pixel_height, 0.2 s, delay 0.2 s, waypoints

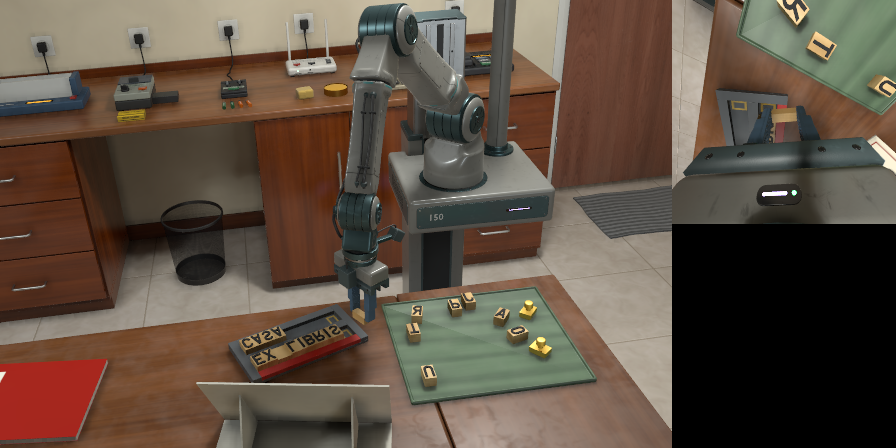R 9 847 1161, 0 100 1, 63 1 -78, 35. Base. Camera 928, -3 49 87, 100 5 0

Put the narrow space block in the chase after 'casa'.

R329309080500509500492 B499500500
